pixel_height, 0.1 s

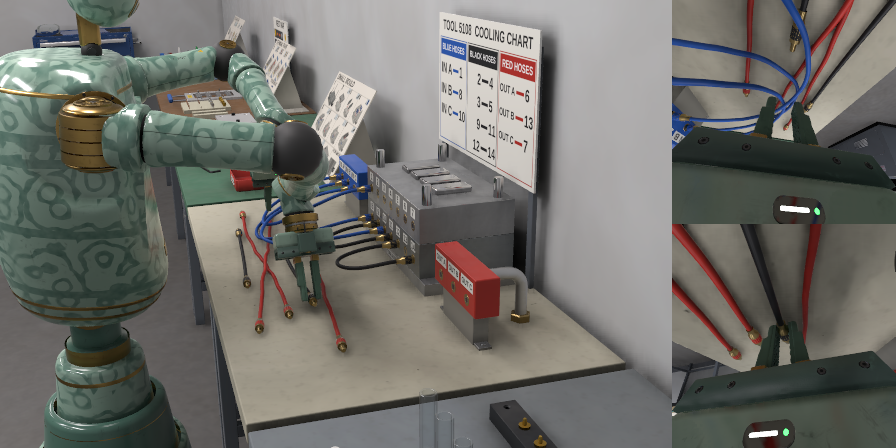R -71 628 1457, 11 90 -42, 97 -1 24, 14. L -156 551 1801, -10 91 41, -97 0 -23, 23. Base. Camera 656, -1 32 95, 100 4 0

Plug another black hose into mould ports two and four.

R311290039500500500486 L277208098 B500500500
